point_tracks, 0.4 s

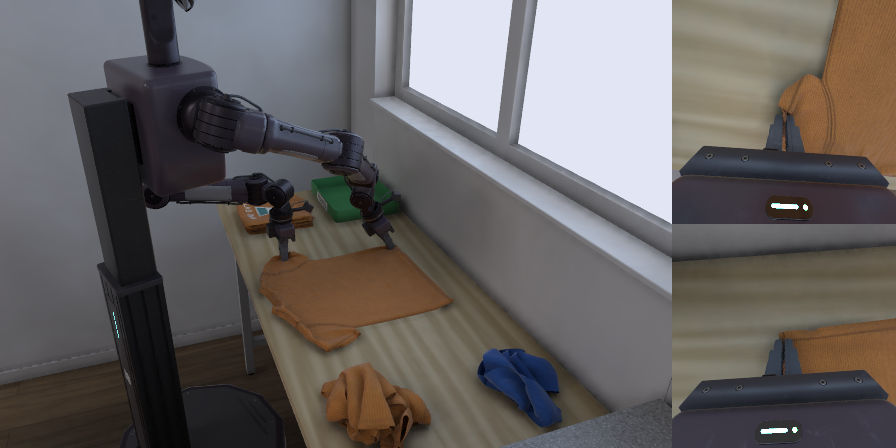R 167 64 1801, 44 71 55, 36 42 -83, 2. L -157 97 1750, 1 89 46, 37 42 -83, 4. Base. Camera 892, -1 -89 -45
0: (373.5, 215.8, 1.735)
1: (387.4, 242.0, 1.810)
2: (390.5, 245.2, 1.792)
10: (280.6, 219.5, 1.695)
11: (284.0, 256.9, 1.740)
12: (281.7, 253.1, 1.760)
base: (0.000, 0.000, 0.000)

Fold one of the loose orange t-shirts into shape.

0: (374.4, 217.2, 1.733)
1: (388.3, 243.5, 1.808)
2: (391.2, 246.6, 1.790)
10: (280.7, 220.4, 1.696)
11: (283.9, 257.8, 1.740)
12: (281.6, 254.0, 1.760)
